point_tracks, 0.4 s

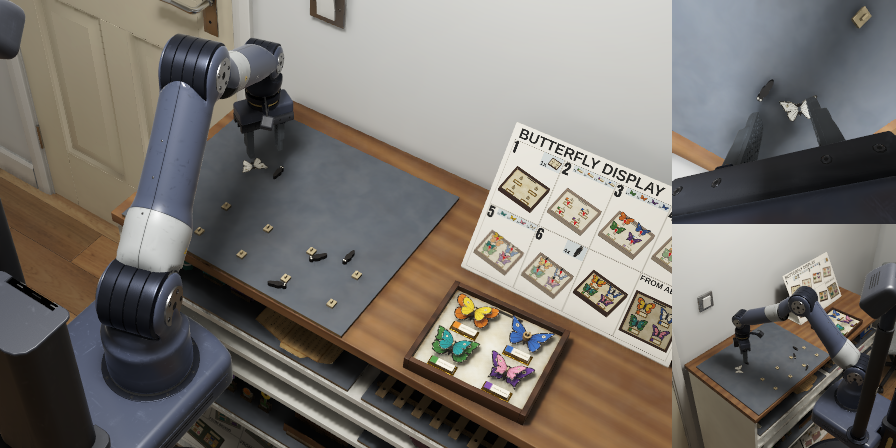R -146 -157 2032, -3 69 72, -91 29 -31, 51. Base. Camera 1443, 3 -69 -72
0: (262.3, 100.7, 1.945)
1: (279.7, 141.8, 2.043)
2: (247.5, 151.0, 2.021)
base: (0.000, 0.000, 0.000)

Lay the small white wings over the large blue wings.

0: (248.0, 101.7, 1.987)
1: (266.2, 143.0, 2.083)
2: (233.3, 149.6, 2.066)
